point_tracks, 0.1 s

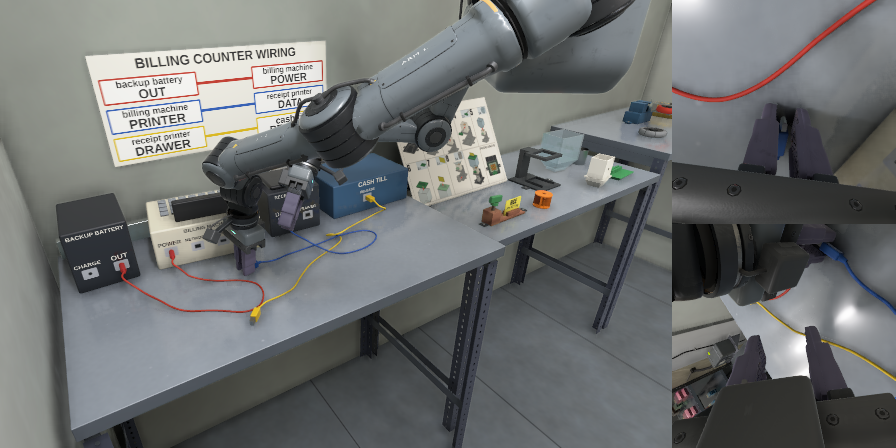R -110 -2 948, -30 94 -15, 2 16 99, 40. L -211 99 988, -8 83 55, -69 -44 58, 16. Base. Camera 560, -1 -89 -46
0: (302.3, 172.2, 0.965)
1: (284.1, 219.7, 0.918)
2: (287.6, 224.0, 0.977)
10: (242.4, 222.4, 0.923)
11: (240.2, 261.6, 0.999)
12: (248.9, 269.3, 0.978)
base: (0.000, 0.000, 0.000)

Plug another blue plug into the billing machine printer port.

0: (302.5, 172.2, 0.966)
1: (284.3, 219.7, 0.919)
2: (287.7, 224.0, 0.977)
10: (242.5, 222.4, 0.923)
11: (242.3, 263.3, 0.994)
12: (247.1, 267.6, 0.983)
